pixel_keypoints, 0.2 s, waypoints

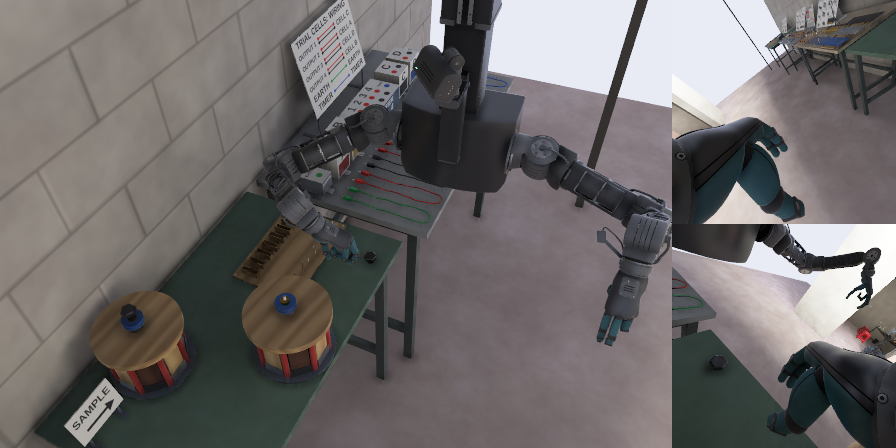R 10 92 1708, 6 71 70, 97 11 -20, 45, tips 15 15 124, 24 76 125, 6 76 125, -10 40 65. L 605 222 1352, 9 69 72, 43 -68 59, 71, tips 15 -4 124, 24 -90 125, 6 -89 125, -10 -41 66. Base. Camera 1434, -6 -70 -71

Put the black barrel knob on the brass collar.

R513495531502541526528537534t500499500i500503500m500503500r500500501 L782598500772626499765669501t500500500i500500500m499500500r500500499
